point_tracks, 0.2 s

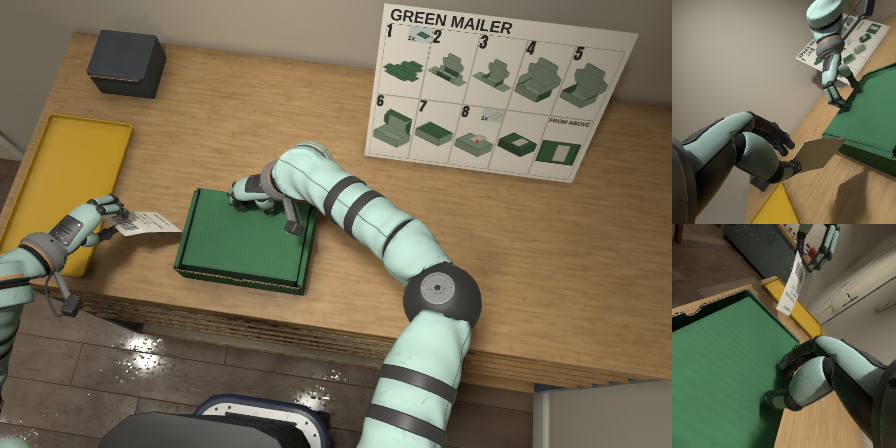R -146 -29 934, -2 35 94, -97 -22 6, 32, tips 12 17 105, 17 61 105, 3 62 106. L -354 -4 835, 20 -4 98, -43 89 13, 15, tips 13 -26 104, 20 -53 105, 6 -53 106. Base. Camera 950, 0 -35 -94
0: (244.5, 178.7, 0.821)
1: (268.0, 210.2, 0.932)
2: (240.3, 204.0, 0.935)
3: (0.012, 0.017, 0.105)
4: (0.017, 0.061, 0.105)
5: (0.003, 0.062, 0.106)
10: (62.2, 223.3, 0.717)
11: (111.4, 229.9, 0.837)
12: (119.6, 210.5, 0.833)
13: (0.013, -0.026, 0.104)
14: (0.020, -0.053, 0.105)
15: (0.006, -0.053, 0.106)
base: (0.000, 0.000, 0.000)

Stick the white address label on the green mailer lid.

0: (246.5, 179.7, 0.827)
1: (269.8, 211.1, 0.938)
2: (241.4, 204.8, 0.941)
3: (0.009, 0.016, 0.105)
4: (0.018, 0.061, 0.105)
10: (62.5, 222.6, 0.718)
11: (111.6, 229.6, 0.838)
12: (119.9, 210.0, 0.833)
13: (0.013, -0.025, 0.104)
14: (0.020, -0.054, 0.106)
